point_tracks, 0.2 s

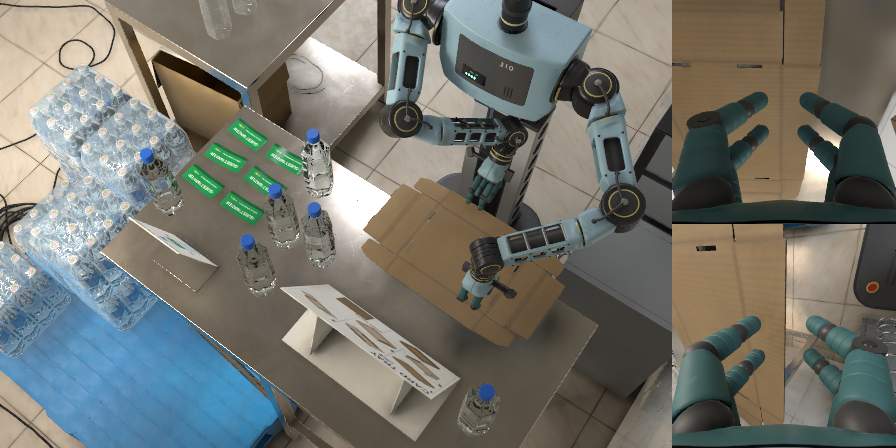R 397 -70 2073, -27 77 58, 55 -38 75, 40, tips 19 -29 131, 19 28 131, -19 28 131, -19 -28 131. L 349 174 1863, 6 47 88, -61 72 -33, 28, tips 19 22 131, 19 -22 131, -19 -23 131, -19 22 131. Base. Camera 1840, -5 -47 -88
0: (495.8, 162.5, 2.003)
1: (474.3, 201.7, 2.051)
2: (483.1, 194.0, 2.096)
3: (0.019, -0.029, 0.131)
4: (0.019, 0.028, 0.131)
5: (-0.019, 0.028, 0.131)
6: (-0.019, -0.028, 0.131)
10: (480.8, 273.3, 1.757)
11: (470.2, 300.1, 1.855)
12: (480.8, 285.7, 1.871)
13: (0.019, 0.022, 0.131)
14: (0.019, -0.022, 0.131)
15: (-0.019, -0.023, 0.131)
16: (-0.019, 0.022, 0.131)
base: (0.000, 0.000, 0.000)

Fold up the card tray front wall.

0: (505.9, 174.9, 1.990)
1: (483.3, 214.0, 2.036)
2: (492.1, 206.5, 2.081)
3: (0.019, -0.029, 0.132)
4: (0.019, 0.029, 0.132)
10: (460.6, 266.9, 1.772)
11: (452.0, 292.6, 1.872)
12: (461.0, 280.8, 1.885)
13: (0.019, 0.018, 0.131)
14: (0.019, -0.019, 0.131)
15: (-0.019, -0.018, 0.131)
16: (-0.019, 0.019, 0.131)
